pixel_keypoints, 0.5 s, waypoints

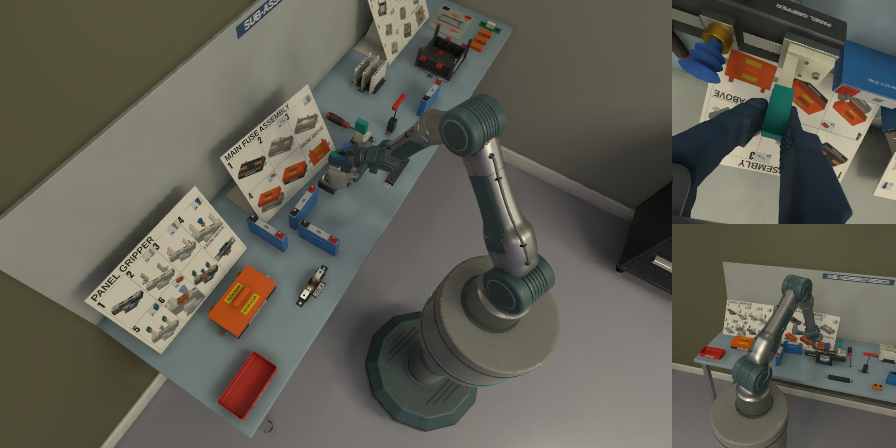R -9 -215 1432, -67 -6 74, -53 74 -42, 20. Base. Camera 1334, 6 -47 -88

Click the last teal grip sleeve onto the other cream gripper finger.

R520402497499397500491414494 B500500500
